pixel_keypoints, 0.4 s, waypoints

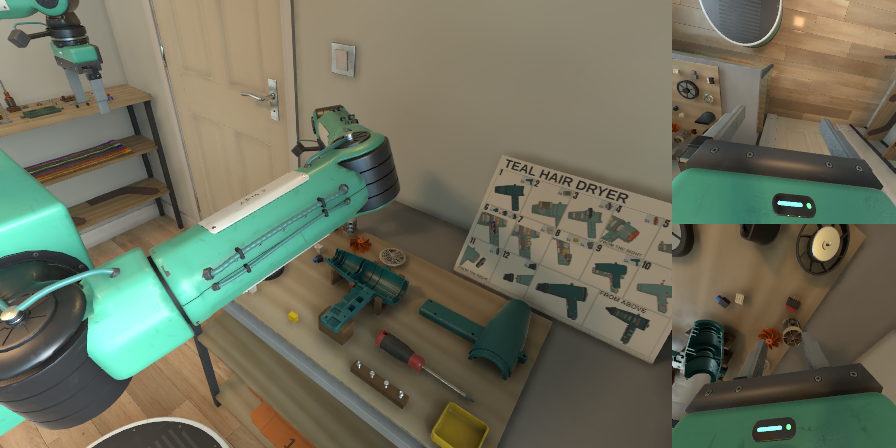R 11 -63 991, 11 82 56, 3 -57 82, 52. L -550 -275 858, -2 81 58, -77 -38 51, 110. Base. Camera 651, 2 -81 -58

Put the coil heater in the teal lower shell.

R504412532507483530510462527 L236231500245308500270327500 B500500500
